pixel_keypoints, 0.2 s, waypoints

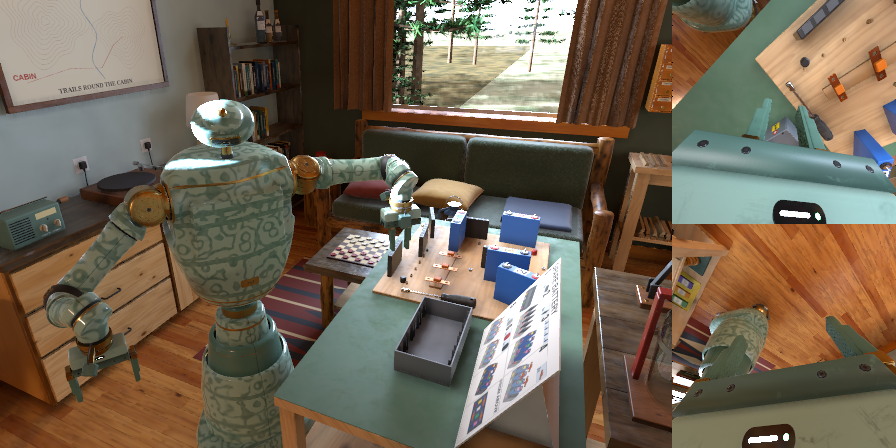R -522 370 1032, -3 88 48, -86 23 -46, 110. L 193 65 1363, 3 91 41, 97 -12 21, 35. Base. Camera 802, -2 -91 -41

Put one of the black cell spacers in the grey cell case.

R262680500 L561474543568526538552526546
